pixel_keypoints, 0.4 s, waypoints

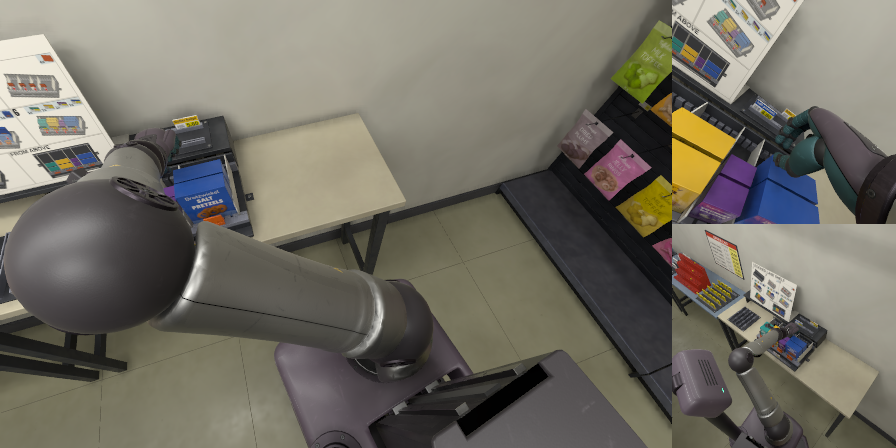R -389 -138 714, -9 25 96, -32 -93 20, 13, tips 15 33 124, 23 61 125, 6 60 125, -10 40 66, -21 39 60. Base. Camera 694, 0 -52 -86

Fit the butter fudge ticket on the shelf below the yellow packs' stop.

R320276639343338615340319618t500500500i500500500m500500500r500500499l499500500 B500500500
